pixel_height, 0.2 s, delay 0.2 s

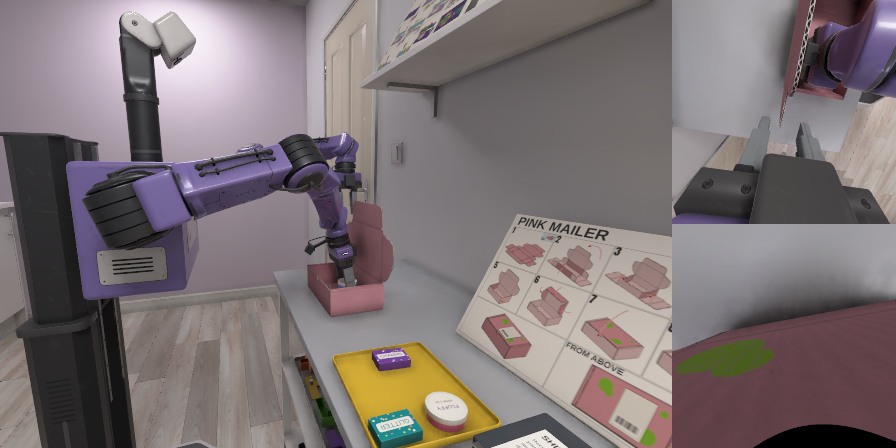R 32 337 940, 20 98 7, 32 0 -95, 58. L 36 131 1052, 4 99 -13, -95 0 -33, 35. Base. Camera 362, 0 16 99, 100 0 0

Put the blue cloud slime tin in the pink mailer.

R346283019500500500513 L346210231 B500500500
